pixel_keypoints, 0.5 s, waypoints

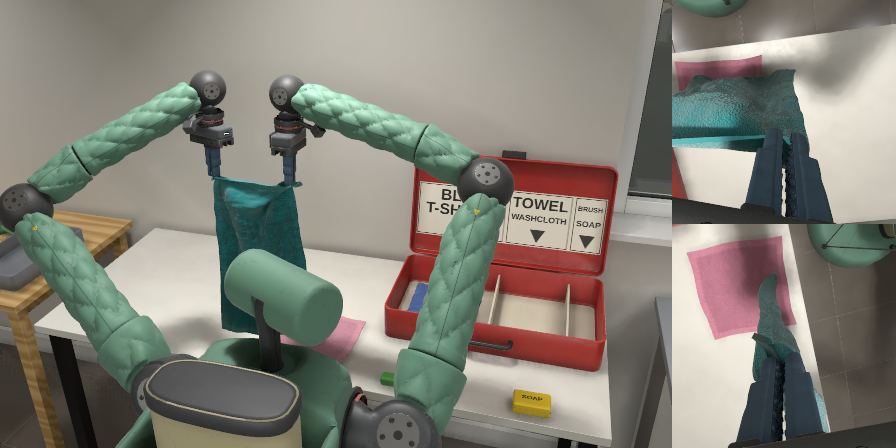R -112 -108 1620, -1 93 37, -32 35 -88, 4. L -308 -133 1682, 0 93 37, -78 -23 58, 5. Base. Camera 1146, -3 -90 -44

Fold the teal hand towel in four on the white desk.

R451360500454431498451433502 L374350500373419502381422499 B499613500
